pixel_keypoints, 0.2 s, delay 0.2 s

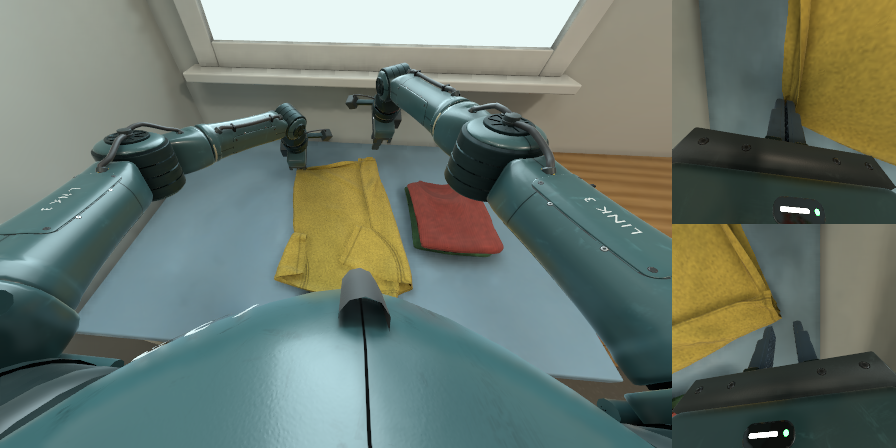R 119 -251 675, -2 22 97, 0 -97 22, 26. L -108 -190 721, 0 22 97, 0 97 -22, 2. Base. Head 5 52. Camera 475, 0 -62 -79

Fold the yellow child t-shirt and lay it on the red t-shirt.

R548333474537388474539368478 L460379500466413502466408499 B500500500
